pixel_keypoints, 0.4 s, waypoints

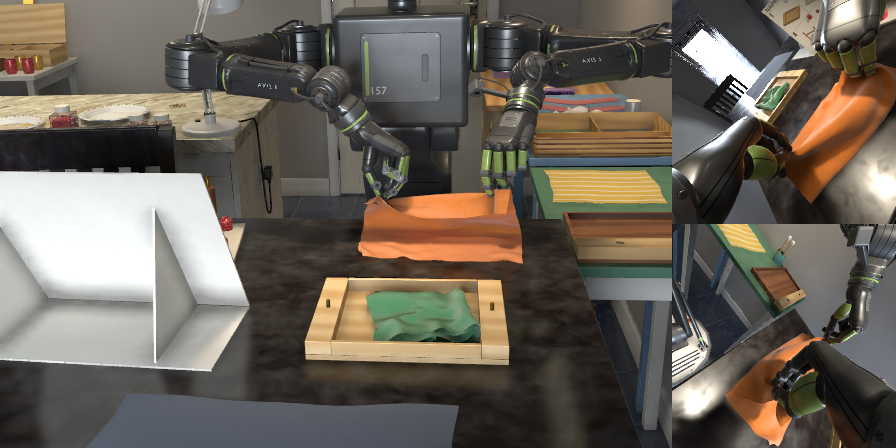R 95 -56 1527, 3 98 21, 99 -6 12, 0, tips 17 35 123, 24 46 124, 5 40 121, -10 43 56, -22 42 51. L 290 -63 1476, 2 97 22, 55 -20 81, 0, tips 17 -57 119, 24 -65 125, 4 -33 117, -10 -43 56, -22 -42 51. Base. Camera 1482, -4 -94 -35

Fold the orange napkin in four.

R548376496543476484555475485t502527487i494485492m499491494r500500500l500500500 L663372495663475483660476482t502482489i497515495m500501500r500500500l501501500 B500500500
